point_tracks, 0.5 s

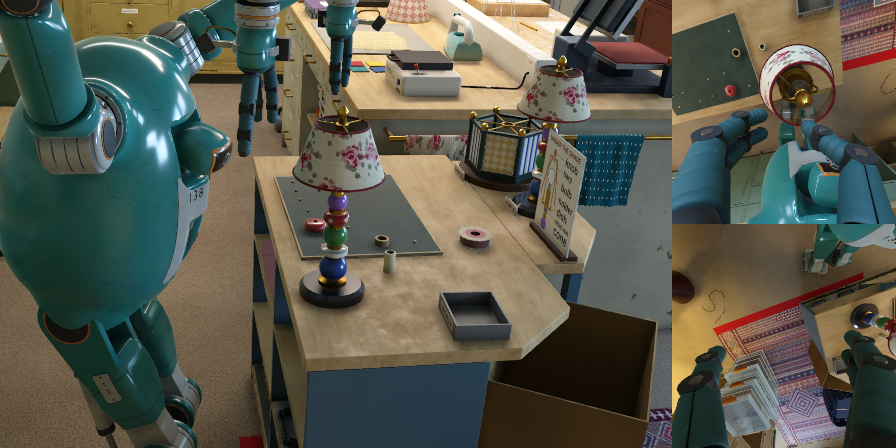R -115 -136 1233, -6 91 42, 11 -41 90, 126, tips 0 -75 146, 12 74 147, -12 74 147. L 3 -270 1648, -6 90 42, -12 42 -90, 36, tips 0 28 146, 12 -26 147, -12 -26 147. Base. Camera 1651, 6 -91 -42
0: (255.7, 43.2, 1.182)
1: (243.5, 144.1, 1.167)
2: (263.9, 111.9, 1.299)
3: (0.000, -0.075, 0.146)
4: (0.012, 0.074, 0.147)
5: (-0.012, 0.074, 0.147)
10: (340.1, 17.1, 1.597)
11: (334.6, 84.7, 1.623)
12: (338.0, 76.8, 1.673)
13: (0.000, 0.028, 0.146)
14: (0.012, -0.026, 0.147)
15: (-0.012, -0.026, 0.147)
base: (0.000, 0.000, 0.000)

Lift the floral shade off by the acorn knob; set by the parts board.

0: (255.3, 42.7, 1.183)
1: (243.2, 143.6, 1.167)
2: (263.6, 111.5, 1.299)
10: (339.8, 16.9, 1.598)
11: (334.4, 84.5, 1.623)
12: (337.8, 76.6, 1.674)
13: (0.000, 0.027, 0.146)
base: (0.004, -0.008, -0.002)
